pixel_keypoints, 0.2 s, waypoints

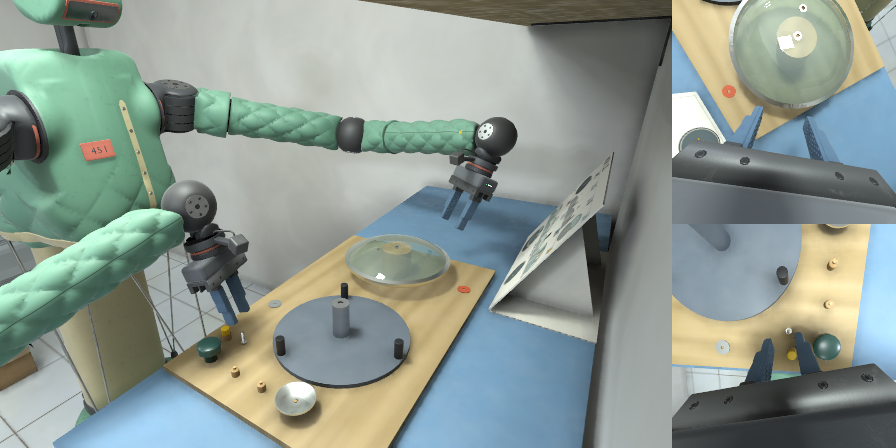R -181 159 731, 31 91 28, -34 38 -86, 30. L 280 -11 959, -38 89 26, -26 -37 89, 57. Base. Camera 1325, -3 -92 -39

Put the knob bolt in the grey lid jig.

R375551497408627496392650496 L639423500 B500500500
